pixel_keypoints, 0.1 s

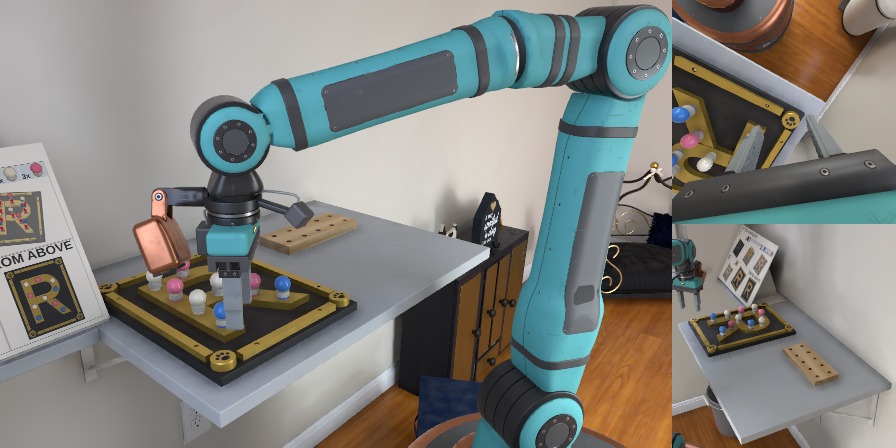R -126 107 707, -1 94 33, 1 33 -94, 60. Camera 437, 1 -94 -33

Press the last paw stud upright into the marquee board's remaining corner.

R441421497446538497441574497
